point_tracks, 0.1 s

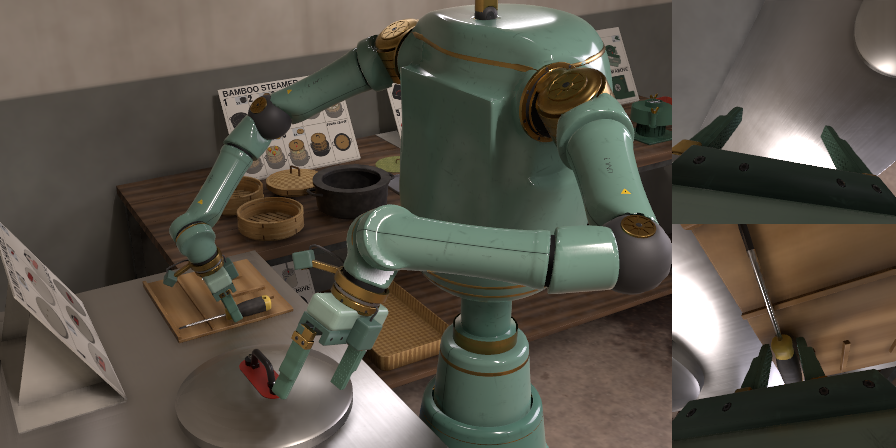R -220 185 1767, 33 79 51, -40 -37 84, 35. L -29 201 1049, -42 88 24, 59 6 81, 110. Base. Camera 913, -3 -91 -41
0: (209.2, 266.7, 1.705)
1: (235.9, 315.7, 1.744)
2: (228.2, 303.8, 1.790)
10: (352.3, 300.6, 1.021)
11: (342.0, 376.9, 1.102)
12: (279.3, 386.2, 0.997)
base: (0.000, 0.000, 0.000)

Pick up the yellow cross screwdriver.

0: (209.4, 266.4, 1.705)
1: (233.7, 311.6, 1.758)
2: (230.9, 307.2, 1.775)
10: (352.3, 300.7, 1.021)
11: (342.0, 377.0, 1.102)
12: (279.2, 386.3, 0.997)
